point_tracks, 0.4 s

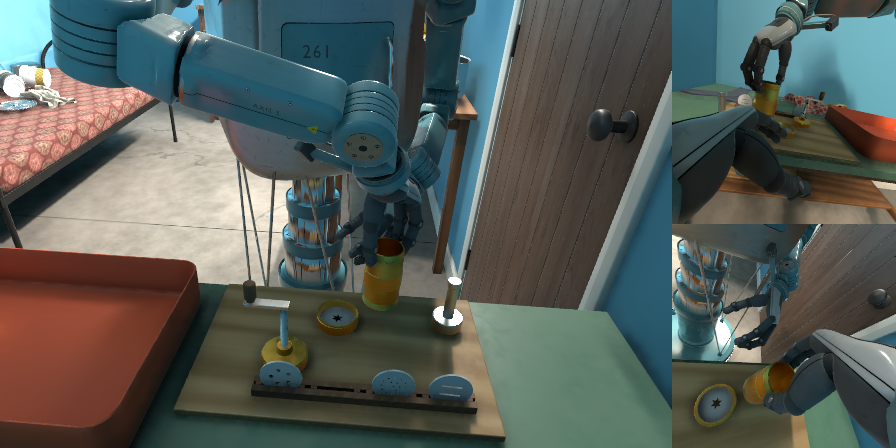R 69 37 646, -11 90 43, 66 -26 70, 46, tips 15 17 124, 21 78 125, 4 78 125. L 25 34 798, -81 59 0, -27 -36 90, 74, tips 15 -2 125, 21 -91 126, 4 -92 125. Base. Camera 490, 3 -86 -51
0: (397.9, 168.8, 0.594)
1: (369.7, 256.4, 0.622)
2: (397.1, 242.3, 0.669)
3: (0.015, 0.017, 0.124)
4: (0.021, 0.078, 0.125)
5: (0.004, 0.078, 0.125)
10: (404.3, 201.8, 0.799)
11: (341.6, 232.3, 0.840)
12: (357.4, 253.5, 0.756)
13: (0.015, -0.002, 0.125)
14: (0.021, -0.091, 0.126)
15: (0.004, -0.092, 0.125)
base: (0.000, 0.000, 0.000)

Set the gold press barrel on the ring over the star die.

0: (371.9, 166.1, 0.589)
1: (368.4, 257.4, 0.615)
2: (364.7, 240.3, 0.662)
3: (0.017, 0.044, 0.117)
4: (0.021, 0.058, 0.121)
5: (0.004, 0.067, 0.123)
10: (404.4, 201.7, 0.799)
11: (341.6, 232.2, 0.841)
12: (357.5, 253.4, 0.756)
